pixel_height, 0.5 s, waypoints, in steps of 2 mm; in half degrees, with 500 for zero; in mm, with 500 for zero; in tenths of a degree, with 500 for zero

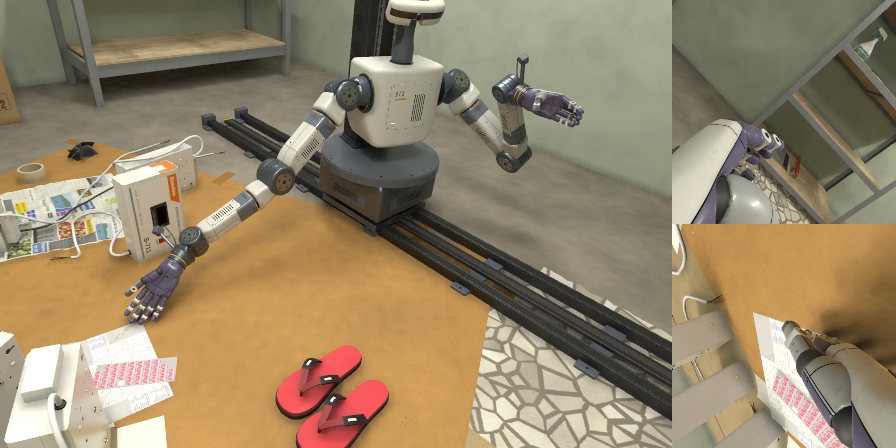R -462 848 890, -18 -20 -96, -48 87 -9, 29, tips 56 104 74, 27 141 100, 5 153 102, -18 144 97, -40 123 85. L 637 373 1204, -17 7 -98, -98 4 17, 96, tips 15 12 123, 21 -106 124, 4 -106 125, -13 -107 122, -28 -104 102. Base. Camera 962, 4 55 84, 100 -7 0

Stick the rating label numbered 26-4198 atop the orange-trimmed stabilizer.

R147302054500492498501i501503496m500500500r494507491l500500500 L556110295500500500500 B500500500
